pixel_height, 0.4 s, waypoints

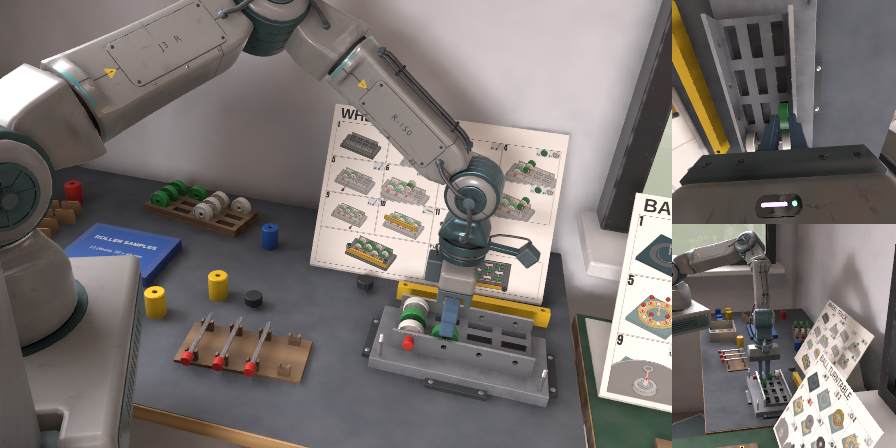R 207 577 732, 0 100 0, -24 0 -97, 13. Base. Camera 648, 3 50 87, 100 -7 0

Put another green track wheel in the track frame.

R447325067500500500493 B500500500
